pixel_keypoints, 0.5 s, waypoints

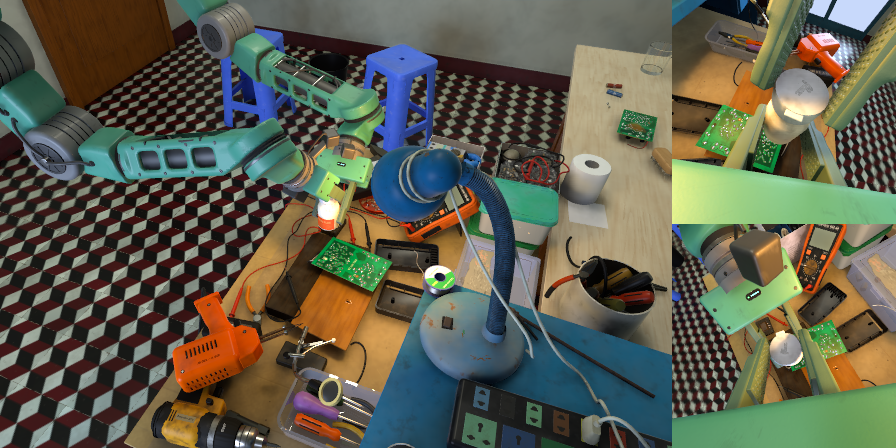R -9 -64 913, 41 19 89, 77 44 -45, 37. L -18 -9 947, -30 95 -13, -93 -26 26, 41. Base. Camera 831, 0 -71 -70

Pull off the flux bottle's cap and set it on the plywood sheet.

R458428451484448453502467452 L508411500478486499503497501 B500500500
